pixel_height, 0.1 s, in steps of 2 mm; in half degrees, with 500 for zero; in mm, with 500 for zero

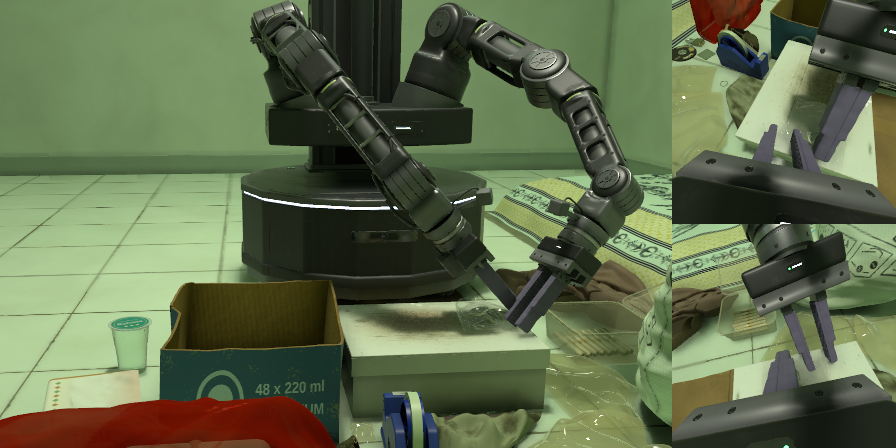R 292 377 1151, 66 75 7, 11 0 -99, 0. L 296 392 1096, -61 76 -21, -26 7 96, 25. Camera 511, 0 21 98, 100 -1 0

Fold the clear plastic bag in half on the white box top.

R508302064500500500501 L519319059500500500500
